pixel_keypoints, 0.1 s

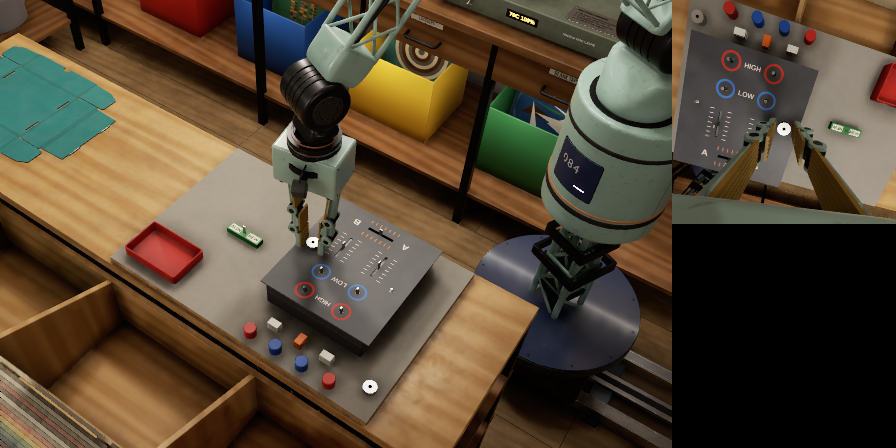R -43 25 1383, -3 66 75, -90 -35 26, 33. Base. Camera 1154, 4 -66 -75

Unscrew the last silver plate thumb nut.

R477452500488530496466506504 B500500500
